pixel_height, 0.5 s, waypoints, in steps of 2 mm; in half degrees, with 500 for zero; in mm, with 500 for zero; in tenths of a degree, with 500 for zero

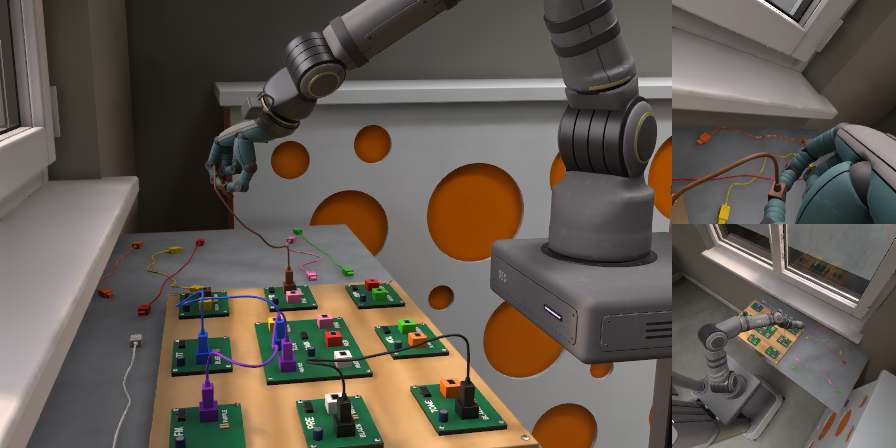R -149 178 997, -22 98 -3, -69 -13 71, 3, tips 15 28 90, 17 49 92, 6 38 53. Base. Camera 1133, 0 22 98, 100 1 0

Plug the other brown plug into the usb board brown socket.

R206206472478537528497t501509496i501491495m500500500 B500500500
